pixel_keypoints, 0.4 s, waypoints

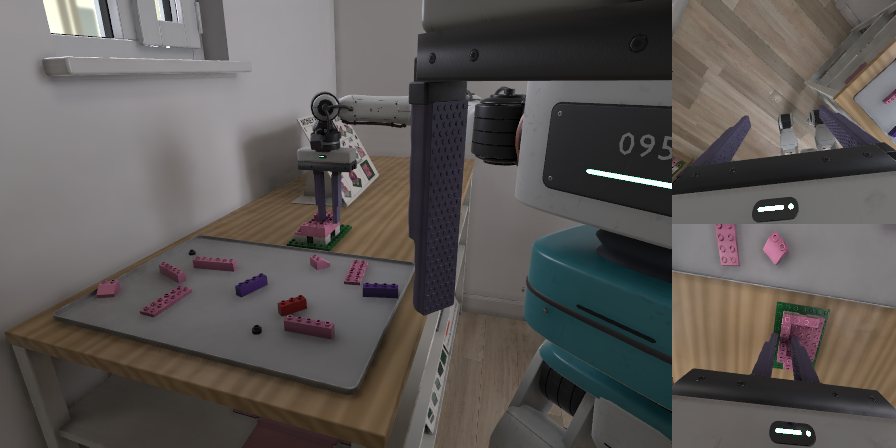R -16 -17 1008, 3 94 35, -93 -10 35, 25. L 92 59 190, 3 94 34, -48 -28 83, 128. Base. Camera 386, -3 -94 -34

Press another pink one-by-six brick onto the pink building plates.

R475403473486480469471477478 L743273499 B500500500
